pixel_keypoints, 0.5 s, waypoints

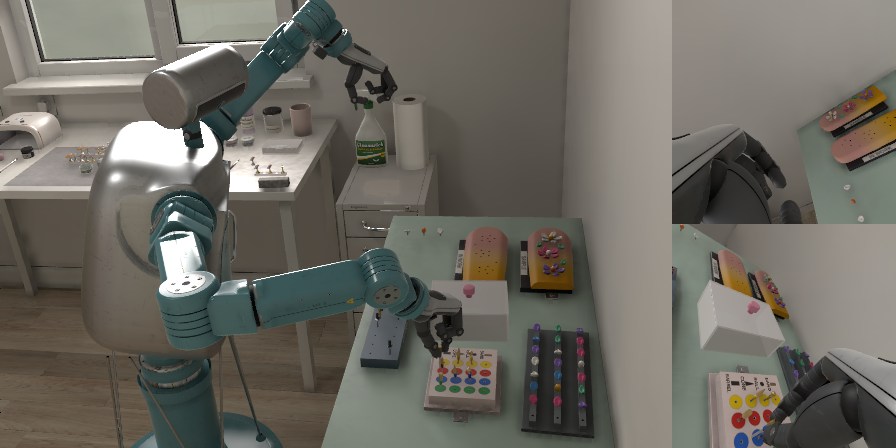R 172 204 1301, 14 87 48, 83 -37 42, 0, tips 15 38 125, 17 56 126, 7 44 69. L 78 -256 1690, 9 89 45, -99 12 -5, 8, tips 18 -31 106, 18 -63 108, 6 -43 74. Base. Camera 879, -9 -89 -45

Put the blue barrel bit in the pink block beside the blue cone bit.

R598608506599700505608693505t501504499i500496499m500500500 L531239500528322500542320500i501500500m500500500 B500499500
